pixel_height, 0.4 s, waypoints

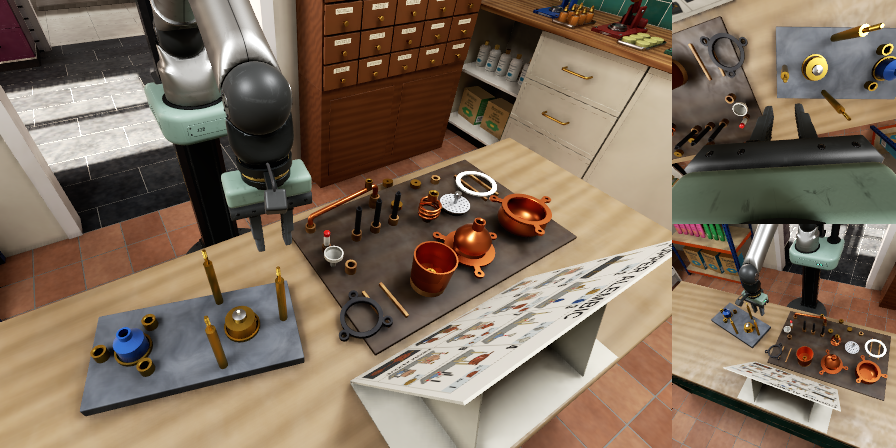R -81 412 396, 0 100 0, -93 0 -36, 31. Base. Camera 588, 2 69 72, 100 -4 0

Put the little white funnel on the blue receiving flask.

R332241077501481501500 B500500500
